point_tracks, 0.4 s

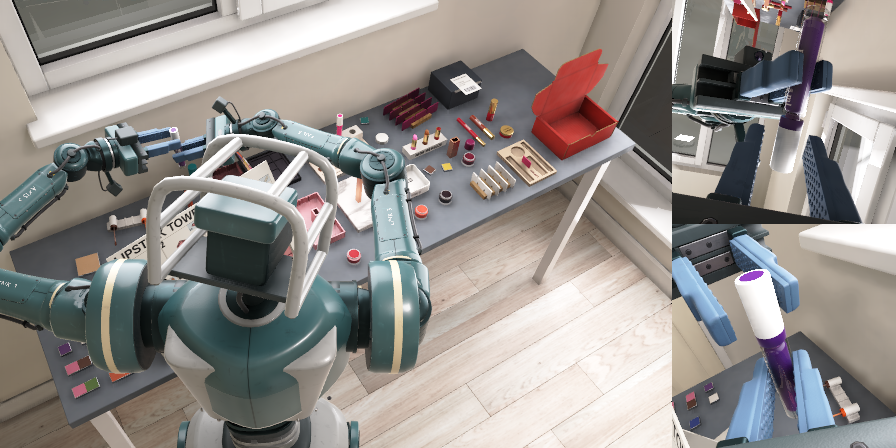R -344 -156 1403, -96 25 15, -11 -79 60, 15. L -352 -181 1356, 81 -29 51, -55 -67 49, 31. Base. Camera 1366, 2 -60 -80
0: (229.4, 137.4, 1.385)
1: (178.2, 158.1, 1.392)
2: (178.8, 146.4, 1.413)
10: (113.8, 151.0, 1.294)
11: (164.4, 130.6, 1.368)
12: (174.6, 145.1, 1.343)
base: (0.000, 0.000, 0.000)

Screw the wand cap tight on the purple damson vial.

0: (229.3, 137.4, 1.385)
1: (178.2, 155.5, 1.397)
2: (178.5, 148.9, 1.409)
10: (118.7, 123.5, 1.256)
11: (164.1, 126.6, 1.362)
12: (174.3, 141.1, 1.337)
